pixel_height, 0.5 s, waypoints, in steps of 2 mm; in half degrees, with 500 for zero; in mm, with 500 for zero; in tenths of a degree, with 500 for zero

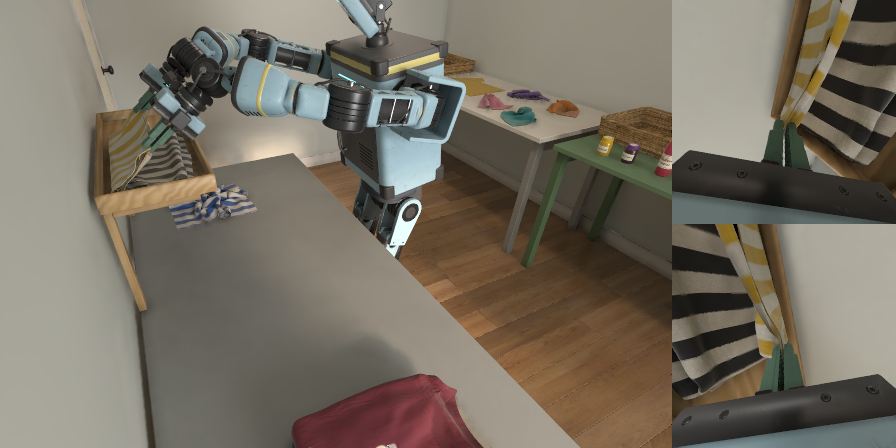R -554 364 1115, -70 62 -35, -55 -78 -29, 3. L -424 360 855, -70 62 -34, 56 78 28, 5. Base. Camera 1611, 0 56 83, 100 0 0

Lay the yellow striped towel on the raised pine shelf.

R151116611509500483497 L164153613508500483503 B500500500
